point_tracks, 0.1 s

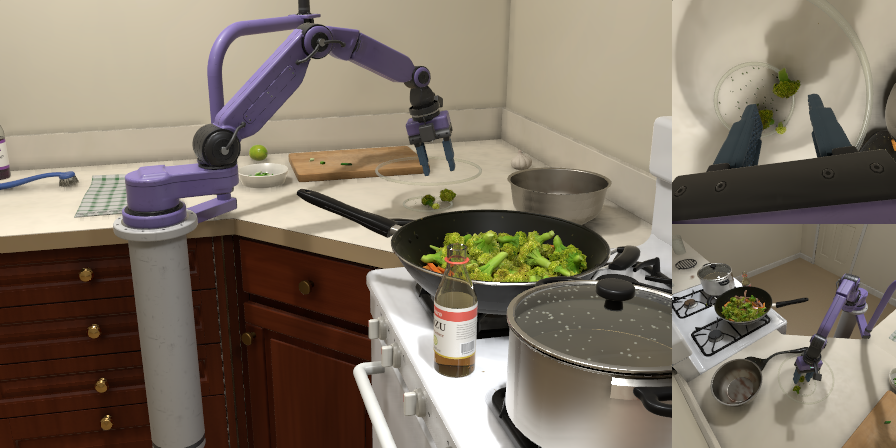R 239 -132 1800, 28 90 34, 94 -17 -31, 49. Camera 1463, -3 -95 -32
0: (425.8, 117.1, 1.759)
1: (423.7, 168.8, 1.810)
2: (452.7, 163.0, 1.789)

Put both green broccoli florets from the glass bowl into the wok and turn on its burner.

0: (426.7, 119.3, 1.761)
1: (424.7, 170.9, 1.812)
2: (453.7, 165.1, 1.791)
